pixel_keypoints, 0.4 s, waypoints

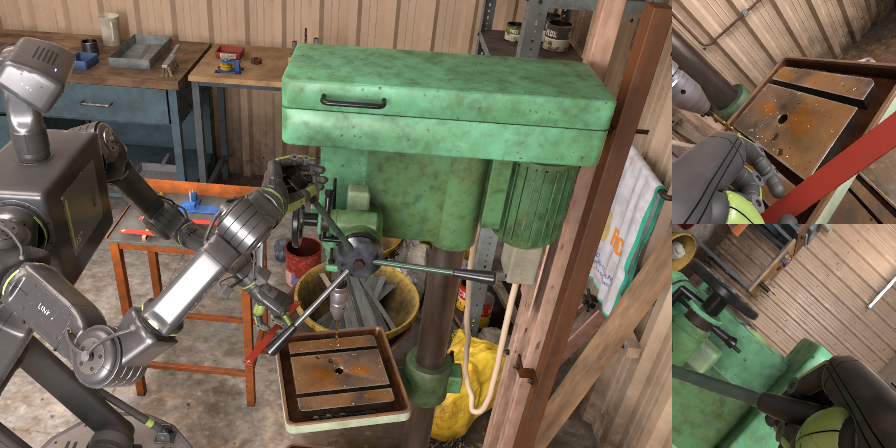R -27 -69 1095, 84 -25 49, -55 -36 76, 0, tips 17 56 119, 25 58 125, 5 40 120, -12 45 119, -27 50 109. L -158 277 1600, -3 87 48, -96 -15 23, 7, tips 17 -31 107, 18 -62 108, 7 -45 63, -10 -43 56, -22 -42 51. Base. Camera 1864, 4 -84 -54

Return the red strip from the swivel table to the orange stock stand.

R424469496488448496482443496t503520488i495479491m500498499r501499499l499501500 L427548551429603551436603555t500495497i501507496m500500500r500500500l500501500 B500500500
